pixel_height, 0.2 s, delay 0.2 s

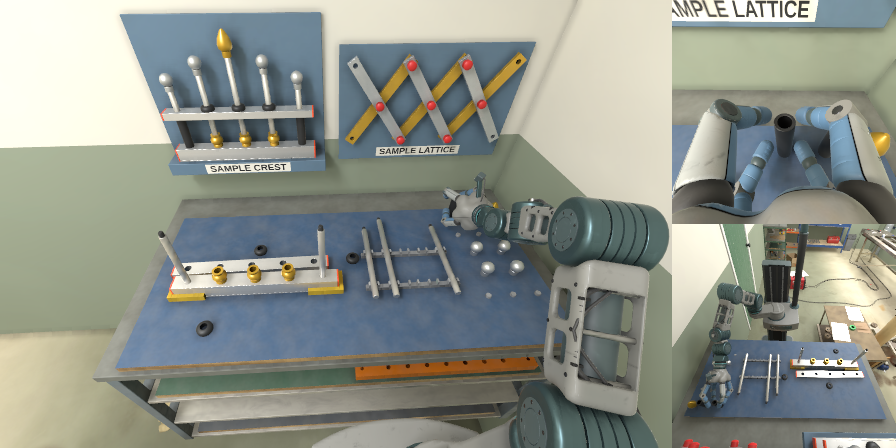R 372 596 735, -6 47 88, 73 62 -28, 48, tips 0 -34 157, 33 0 157, 0 33 157, -33 0 157. Base. Head -4 43. Camera 683, 0 68 73, 100 0 0

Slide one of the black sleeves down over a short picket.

R454203087500500500488t500507500i491500500m500493500r507500500 B500500500
